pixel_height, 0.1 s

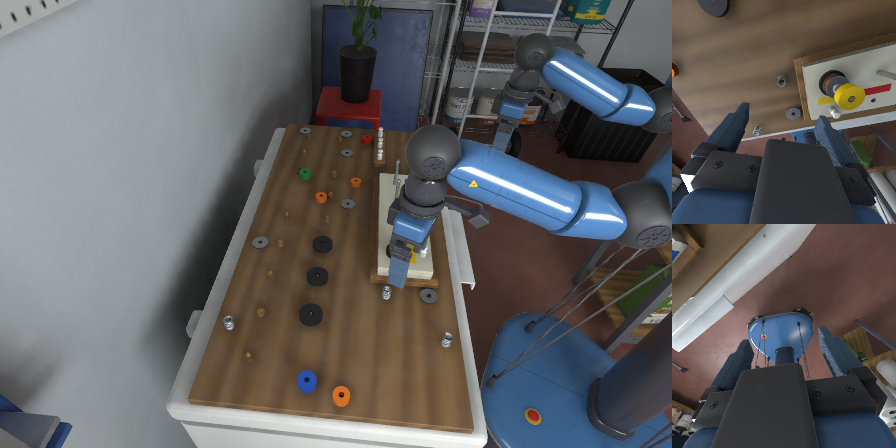R 427 522 857, 0 100 0, 49 0 87, 94. L 141 522 464, 0 100 0, 49 0 87, 94. Base. Camera 654, 2 69 73, 100 -2 0

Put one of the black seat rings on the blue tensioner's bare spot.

R500142134501498502500 L407258135501497502500
